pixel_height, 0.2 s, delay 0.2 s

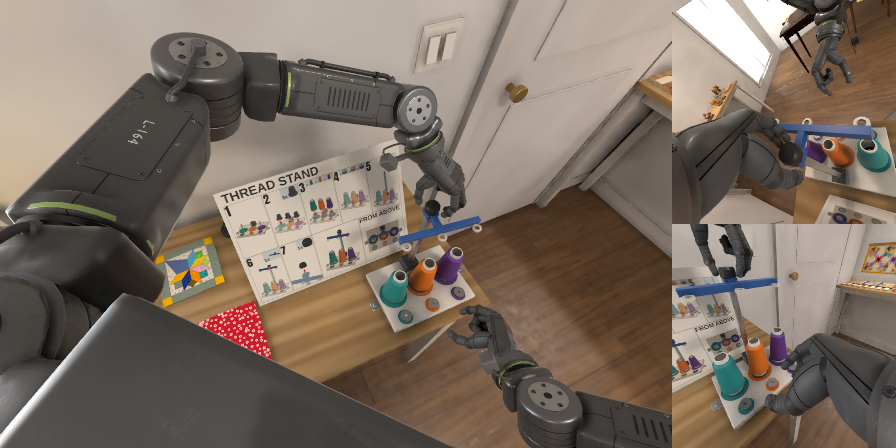R 229 583 169, -51 76 41, 62 0 78, 24, tips 12 13 104, 12 64 105, 5 36 63, -8 34 55, -18 33 50. L 186 474 362, -2 100 2, -89 -3 46, 40, tips 13 -13 105, 20 -66 106, 5 -66 105, -8 -33 55, -18 -32 50. Base. Head 23 56. Camera 741, 0 83 56, 100 0 0

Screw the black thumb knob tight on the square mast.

R458322158500500500501t500500500i500500500m500500500r500500500l500500500 L432204269499421497501t500500500i500500500m500500500r500500500l500500500 B500500500
